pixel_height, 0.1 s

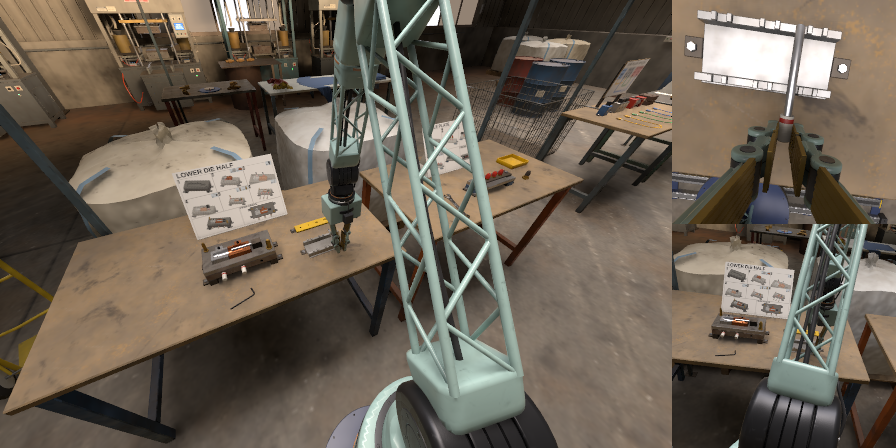R 18 709 662, 0 100 0, 90 0 43, 14. Base. Camera 776, 0 67 75, 100 0 0

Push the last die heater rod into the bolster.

R334253070499500500486 B500500500
